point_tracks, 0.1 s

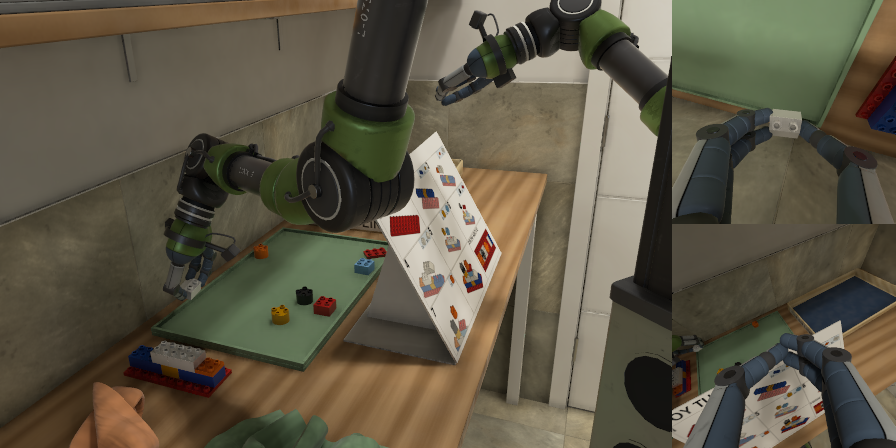R 191 -229 999, -55 32 77, 75 -22 63, 0, tips 0 -4 145, 12 4 146, -12 5 146. L -257 106 991, -17 73 66, -38 57 -73, 25, tips 0 23 144, 12 -20 146, -12 -20 146. Base. Camera 544, -4 -92 -38
0: (495.7, 55.8, 0.907)
1: (439.6, 93.3, 0.993)
2: (446.8, 92.4, 1.005)
3: (0.000, -0.004, 0.145)
4: (0.012, 0.004, 0.146)
5: (-0.012, 0.005, 0.146)
10: (188.4, 234.2, 0.912)
11: (180.7, 292.2, 0.974)
12: (195.3, 275.5, 1.008)
13: (0.000, 0.023, 0.144)
14: (0.012, -0.020, 0.146)
15: (-0.012, -0.020, 0.146)
base: (0.000, 0.000, 0.000)

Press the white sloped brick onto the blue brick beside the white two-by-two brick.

0: (495.8, 55.8, 0.906)
1: (439.7, 93.3, 0.993)
2: (446.9, 92.4, 1.005)
3: (0.000, -0.003, 0.144)
5: (-0.012, 0.004, 0.146)
10: (149.9, 244.9, 0.862)
11: (154.7, 311.4, 0.914)
12: (166.2, 300.3, 0.938)
13: (0.000, -0.003, 0.133)
14: (0.012, 0.001, 0.138)
15: (-0.012, 0.001, 0.138)
